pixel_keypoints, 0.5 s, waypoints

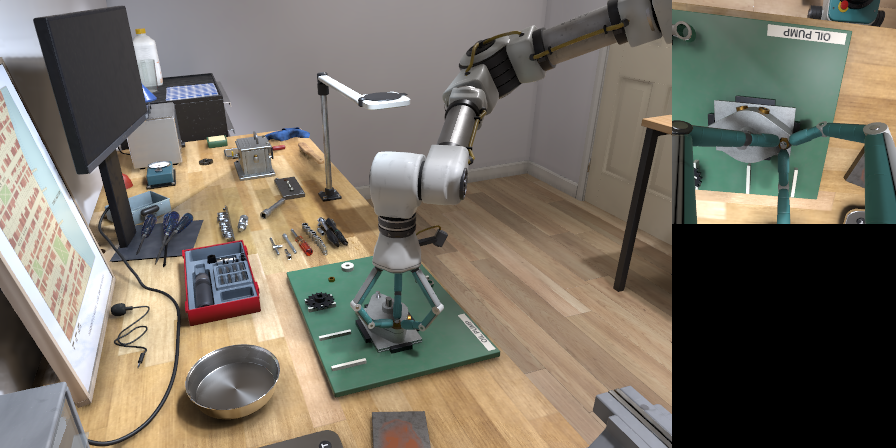R 107 193 906, 5 90 43, -14 43 -89, 15, tips 0 -13 165, 13 7 167, -13 7 167. Base. Camera 605, -5 -90 -43

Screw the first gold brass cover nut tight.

R559574501548659492570665510t500499502i499500500m500500500
